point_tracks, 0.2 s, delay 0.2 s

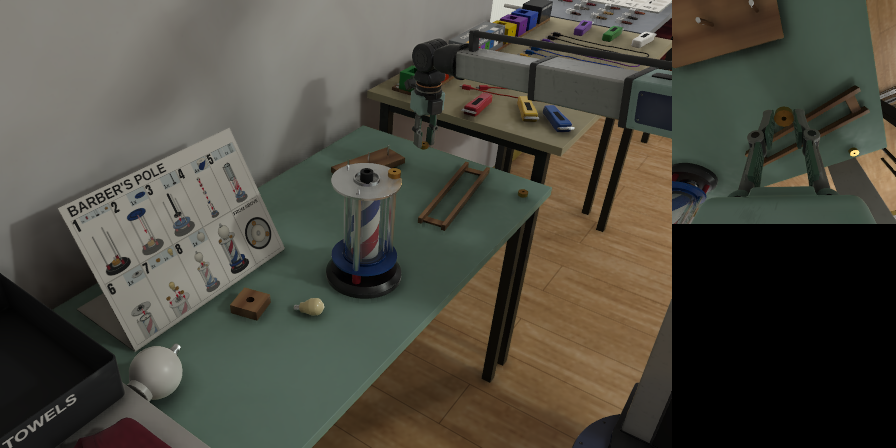R 231 -221 1705, 0 82 57, 91 -24 35, 25. Base. Camera 893, 0 -83 -56
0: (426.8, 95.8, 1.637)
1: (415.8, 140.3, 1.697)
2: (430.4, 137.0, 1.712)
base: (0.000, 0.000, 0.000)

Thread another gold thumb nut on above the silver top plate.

0: (414.2, 89.2, 1.539)
1: (406.6, 136.9, 1.598)
2: (414.7, 132.7, 1.617)
